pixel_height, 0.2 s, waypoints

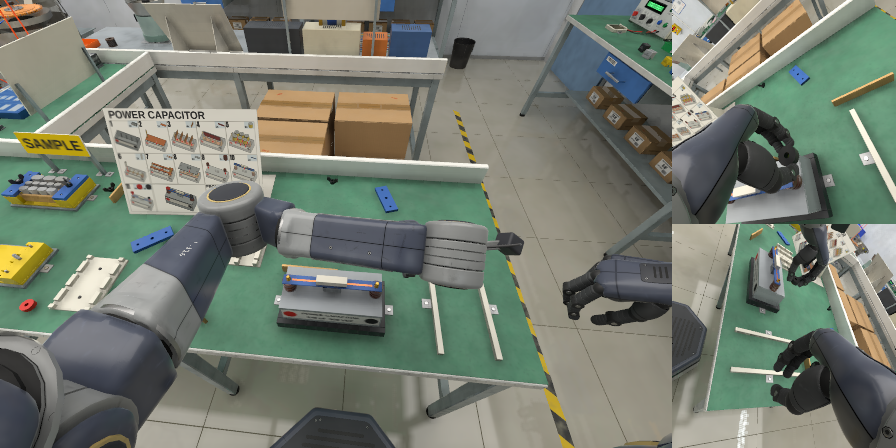R 400 445 179, 0 100 -1, -86 0 52, 15, tips 15 32 124, 24 62 125, 6 62 125, -10 40 66, -21 39 59. L 127 469 291, 0 100 1, 12 1 -99, 21, tips 15 -27 124, 24 -63 126, 6 -63 126, -10 -42 56, -22 -42 51. Base. Head 6 50. Camera 649, -1 77 64, 100 1 0

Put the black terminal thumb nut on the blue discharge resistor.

R585314209501500499501t500500500i500500499m500500500l501500500 L399262183500500499485t501482495i498509498m500509496r499499500l500500500 B485533504
